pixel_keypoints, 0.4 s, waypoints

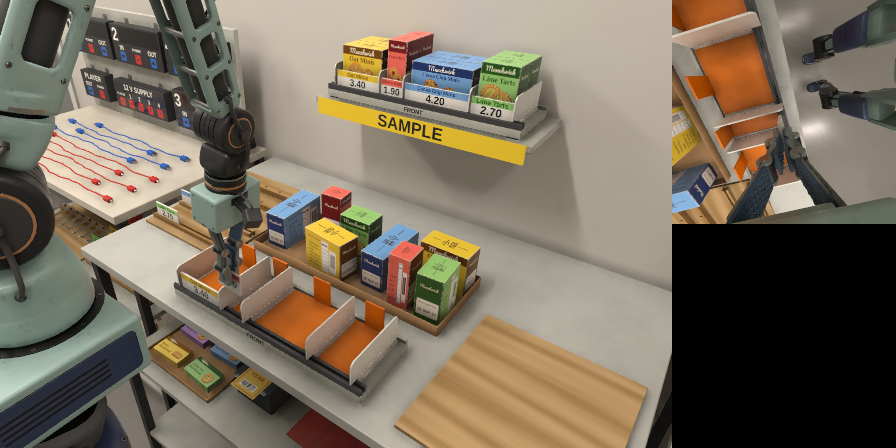R -189 84 884, -10 81 58, -60 42 -68, 3. Base. Camera 665, -1 -85 -52

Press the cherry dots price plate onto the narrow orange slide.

R392493507398572503390580507 B500500500
